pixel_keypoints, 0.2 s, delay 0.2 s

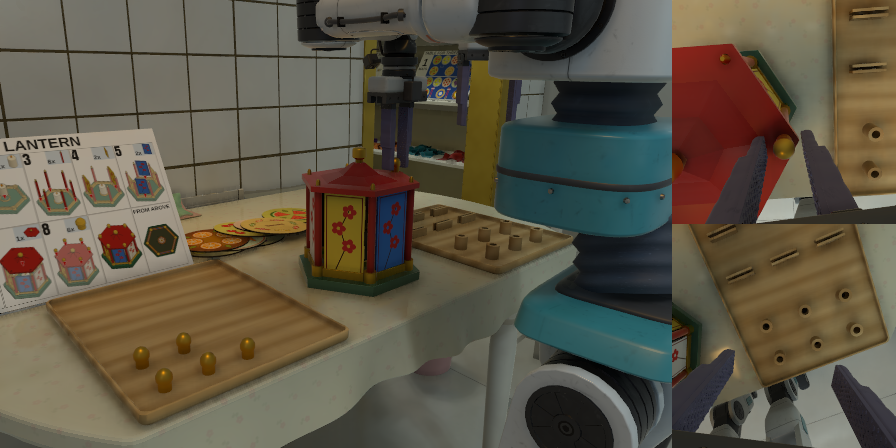R 316 -220 1121, -1 96 28, 98 -5 19, 100. L 119 -123 1067, -1 96 28, 70 -20 69, 36. Base. Camera 391, 1 -96 -28

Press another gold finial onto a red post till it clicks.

L560305496566395497549400497 B500500500
